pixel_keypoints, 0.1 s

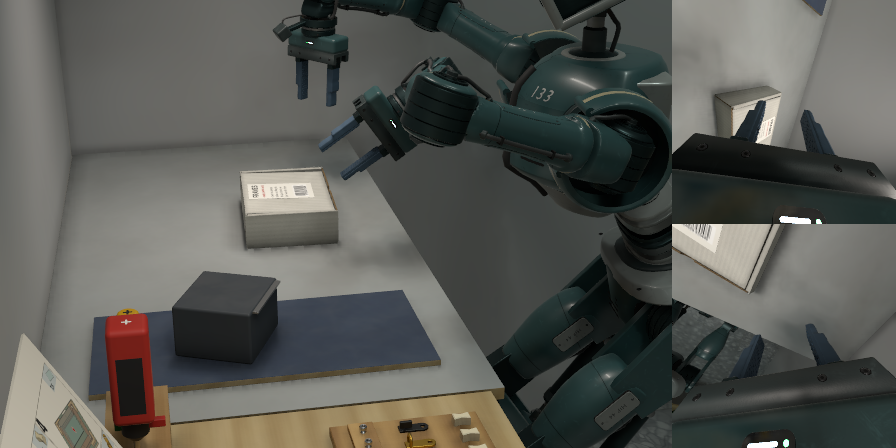R -36 -244 2012, -3 92 38, -79 -26 56, 59. L 2 -105 1700, -80 58 14, -59 -72 -36, 50. Base. Camera 1505, -1 -93 -38

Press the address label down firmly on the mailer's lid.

done
